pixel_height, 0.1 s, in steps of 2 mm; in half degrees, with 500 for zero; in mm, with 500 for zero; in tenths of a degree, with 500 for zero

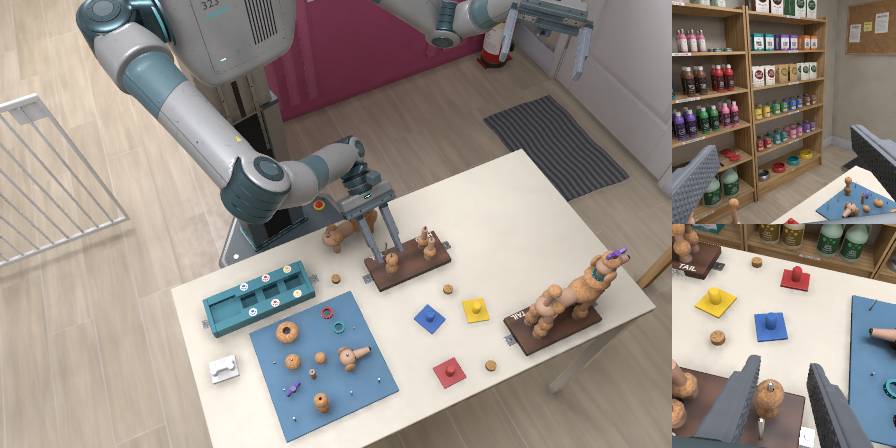R 44 1080 607, 35 69 -63, -88 0 -48, 46. L 337 679 781, -32 7 -94, -94 -13 31, 128. Base. Camera 2018, -7 84 54, 100 8 0

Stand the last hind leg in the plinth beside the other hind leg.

R376268474500513501503 L540061669500500500500 B500500500
